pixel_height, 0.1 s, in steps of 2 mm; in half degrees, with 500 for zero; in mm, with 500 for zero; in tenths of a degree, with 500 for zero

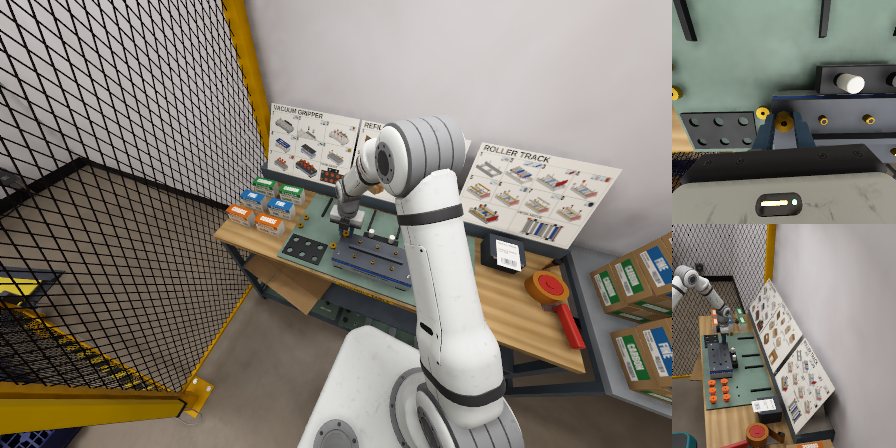R 38 689 498, 0 100 0, 95 0 -30, 26. Base. Camera 1574, 0 79 62, 100 0 0

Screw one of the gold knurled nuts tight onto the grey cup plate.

R345233439500512500475 B500500500
